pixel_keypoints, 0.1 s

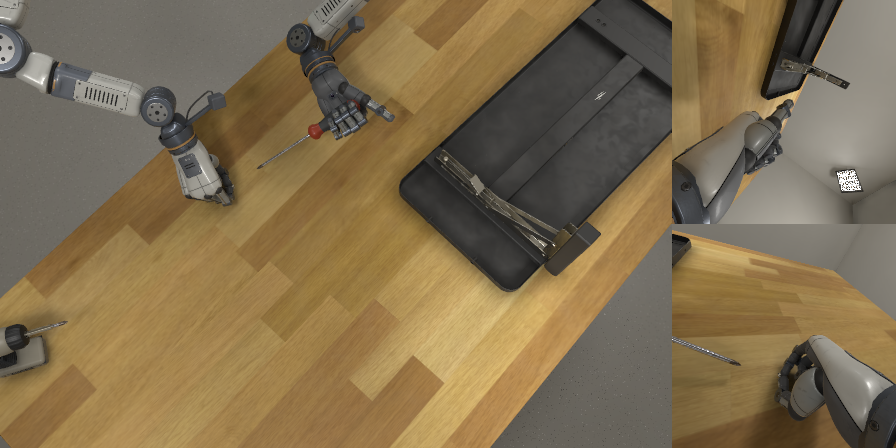R -208 -67 1302, 35 26 90, 22 91 -34, 0, tips 18 38 106, 19 52 108, 7 45 64, -10 42 57, -22 41 52. L 36 -176 1183, 12 63 -77, -55 -60 -58, 0, tips 66 -95 80, 22 -36 65, 5 -33 66, -12 -32 66, -28 -38 70. Camera 1205, -3 -33 -94

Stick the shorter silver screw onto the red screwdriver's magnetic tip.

R362419504396438502399452502t500503499i501496498m500500500r500499501l500500500 L510305500516347500522358500t498499500i500497494m500496493r501498496l500499499
